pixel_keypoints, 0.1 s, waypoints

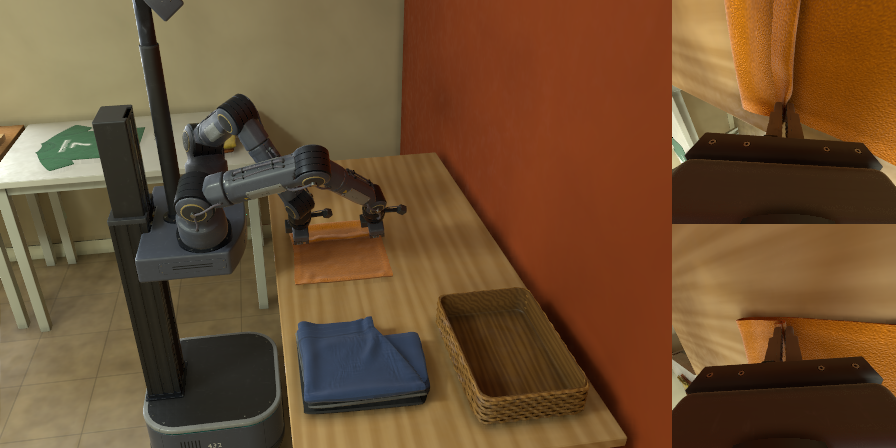R 129 29 2089, 9 46 88, 12 87 -47, 4. L -117 50 2062, -5 48 88, 13 87 -47, 4. Base. Camera 1111, -3 -86 -50

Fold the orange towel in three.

R536481498537499501540523489 L463490498464533489463509501 B500500500
